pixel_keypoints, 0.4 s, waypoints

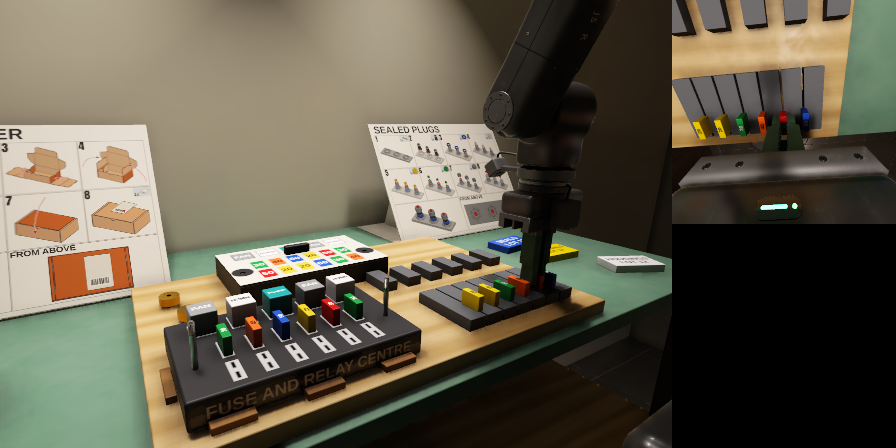R 281 72 570, 0 97 25, 87 -12 47, 8. Camera 270, 0 -97 -25

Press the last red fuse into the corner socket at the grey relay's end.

R691381427675519434684516429
